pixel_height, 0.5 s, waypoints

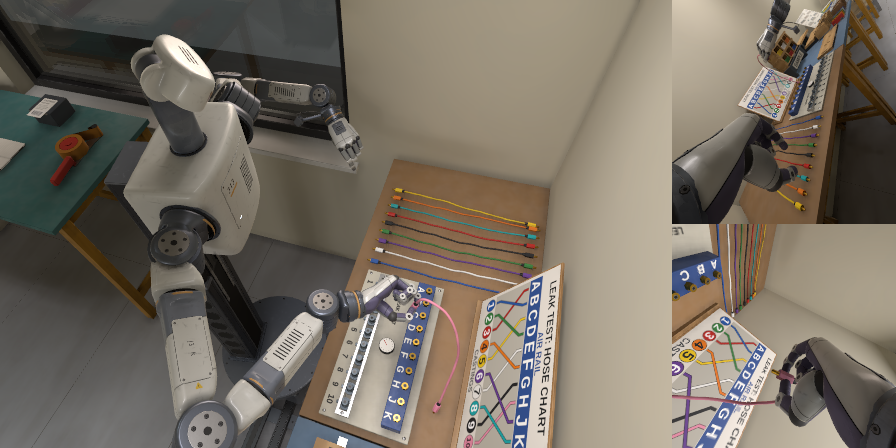R 111 915 419, 89 26 -36, 38 -1 93, 0, tips 16 37 103, 20 58 109, 6 46 62, -10 44 56, -23 42 51. L -36 1024 973, 31 92 -23, -27 32 91, 16, tips 15 -25 125, 15 -68 126, 6 -44 74, -9 -40 66, -22 -39 60. Base. Camera 1203, -7 81 58, 100 8 0

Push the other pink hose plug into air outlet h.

R429269308511487511501t503511495i501487492m500500500r500500500l500500500 L376169163499489521499t500500500i500500500m500500499r500500500l500501500 B500500500
